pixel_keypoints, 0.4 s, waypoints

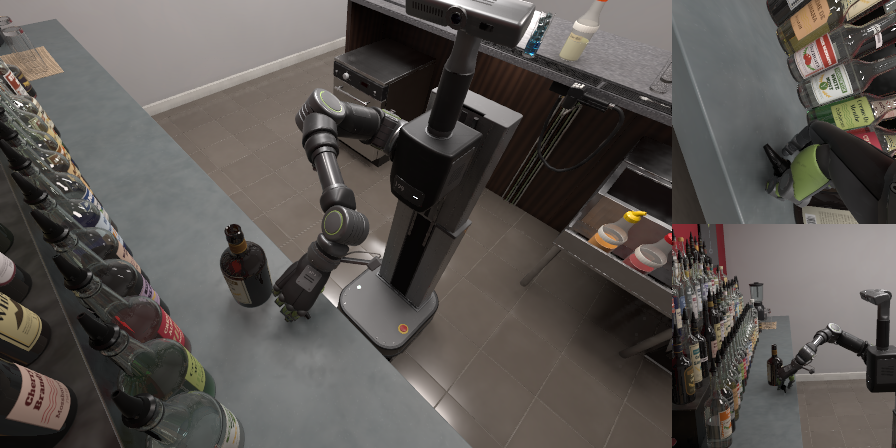R -83 171 675, -33 47 82, -48 66 -57, 25, tips 16 23 113, 17 78 113, 6 50 71, -12 46 64, -26 44 58. Camera 650, 3 -63 -77

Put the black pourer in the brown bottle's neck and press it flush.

R476595500463612494457628508t500511499i501490499m500500498r500500498l500500499
